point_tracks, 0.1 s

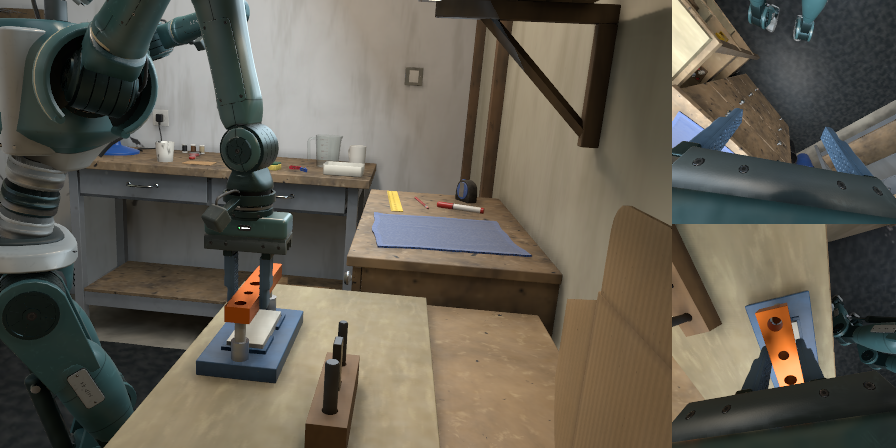R -122 102 803, -4 97 25, -99 -7 11, 34. L -245 -278 1351, -5 97 23, -56 -22 80, 110. Base. Camera 409, 5 -97 -23
0: (248.2, 212.8, 0.773)
1: (266.5, 298.2, 0.800)
2: (228.8, 294.8, 0.806)
10: (231.3, 51.3, 1.323)
11: (219.6, 102.9, 1.403)
12: (242.7, 106.1, 1.299)
base: (0.000, 0.000, 0.000)

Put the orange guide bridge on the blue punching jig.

0: (247.4, 217.8, 0.774)
1: (254.0, 301.7, 0.803)
2: (239.8, 300.4, 0.805)
10: (231.2, 51.3, 1.324)
11: (219.5, 102.9, 1.403)
12: (242.6, 106.1, 1.300)
